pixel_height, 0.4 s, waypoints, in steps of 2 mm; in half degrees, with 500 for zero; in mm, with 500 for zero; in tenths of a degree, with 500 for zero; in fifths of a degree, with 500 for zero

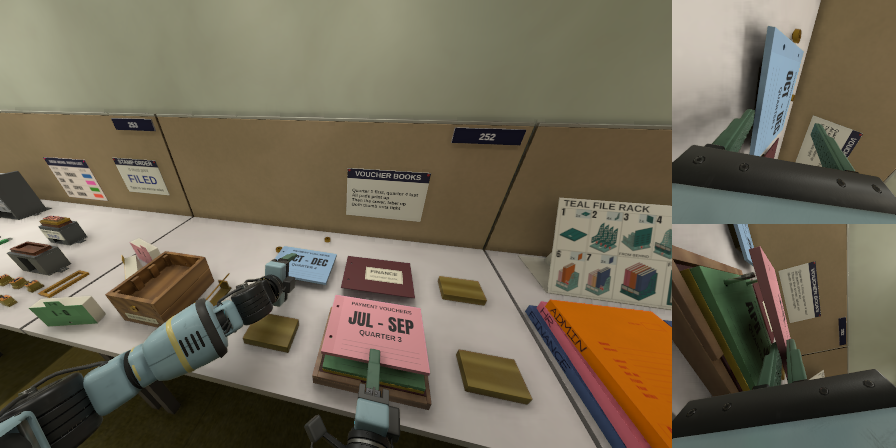R 76 458 242, 21 0 98, 0 -100 0, 9. L -137 479 520, 23 37 90, 9 -93 36, 80. Base. Head 12 31. Camera 1335, 0 52 86, 100 0 0

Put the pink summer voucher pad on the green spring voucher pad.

R374360437500500500493 L291269428500500500500 B500500500 E501499
